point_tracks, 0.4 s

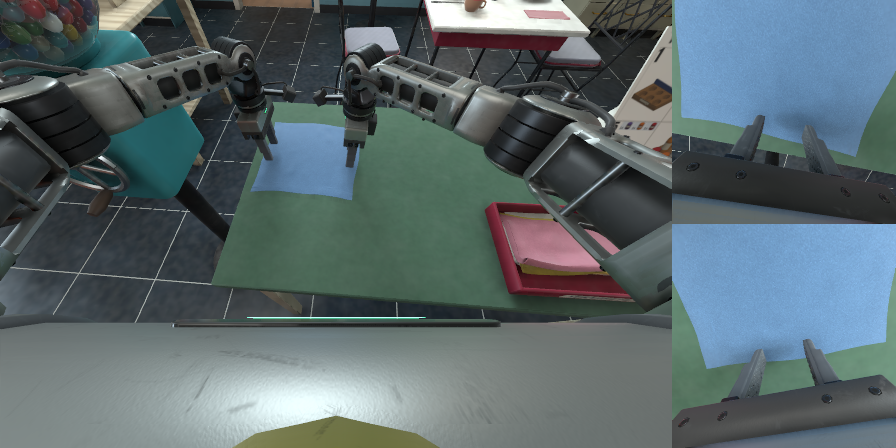R 38 -182 586, -7 47 88, 7 -88 48, 50. L -174 -204 597, 7 48 87, -7 88 -48, 50. Base. Head 0 62. Camera 461, 0 -47 -88
0: (356.5, 111.6, 0.480)
1: (348.9, 163.4, 0.569)
2: (350.1, 143.8, 0.602)
10: (251.9, 104.1, 0.492)
11: (266.7, 156.3, 0.580)
12: (272.3, 137.4, 0.614)
base: (0.000, 0.000, 0.000)
head: (0.000, 1.081)

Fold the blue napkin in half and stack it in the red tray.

0: (356.7, 111.3, 0.497)
1: (349.3, 161.5, 0.587)
2: (350.4, 142.6, 0.620)
10: (255.7, 104.2, 0.510)
11: (269.6, 154.7, 0.599)
12: (274.8, 136.4, 0.632)
